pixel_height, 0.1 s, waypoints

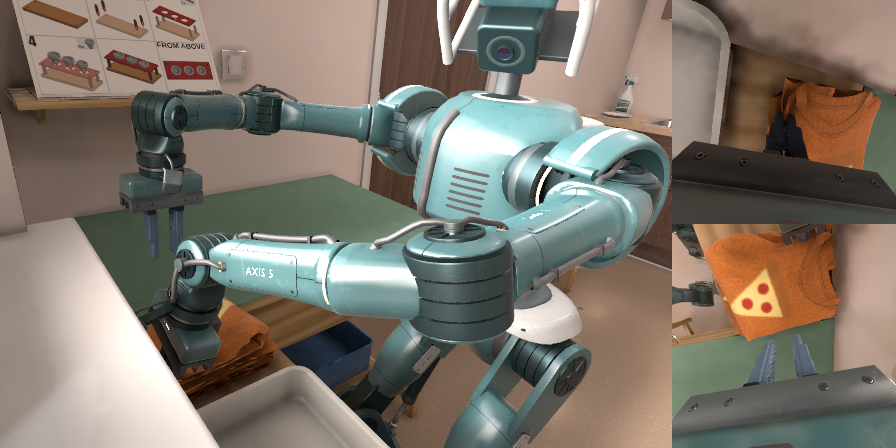R -253 327 629, -4 100 -5, -73 -6 -68, 24. L -208 452 470, -35 94 2, -61 -24 76, 4. Base. Camera 516, 3 39 92, 100 -7 0

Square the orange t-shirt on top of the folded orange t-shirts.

R163246188500500501500 L161377067497500500496 B500500500
